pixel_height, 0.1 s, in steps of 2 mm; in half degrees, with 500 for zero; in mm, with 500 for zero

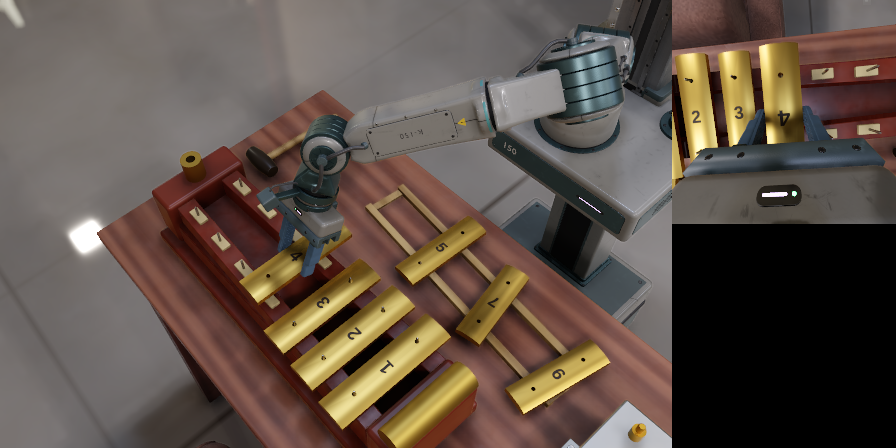R -131 938 620, -31 92 -25, -64 0 77, 52. Camera 1970, -6 81 59, 100 7 0

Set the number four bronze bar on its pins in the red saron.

R291261515500498501490
